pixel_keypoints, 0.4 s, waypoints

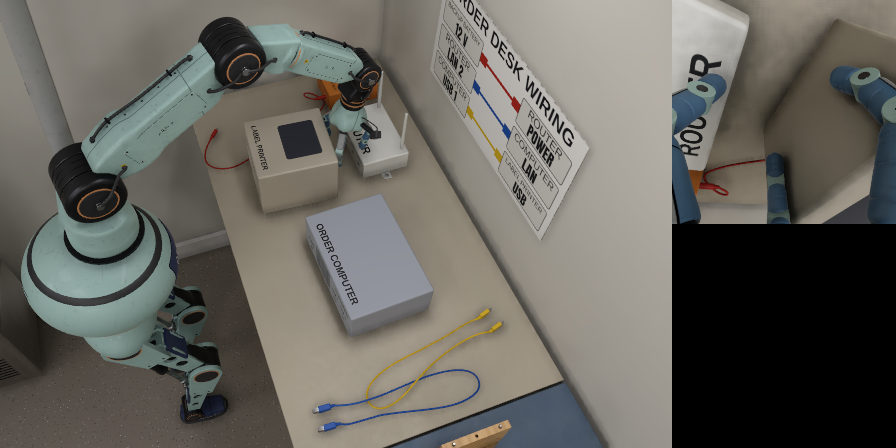R 12 -201 1594, -17 59 79, -95 12 -30, 97, tips 0 -60 147, 52 18 147, -52 18 147. Base. Camera 1308, 1 -56 -83

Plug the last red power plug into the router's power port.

R496338498515385500462391495t500500500i511526497m489525497 B500500500
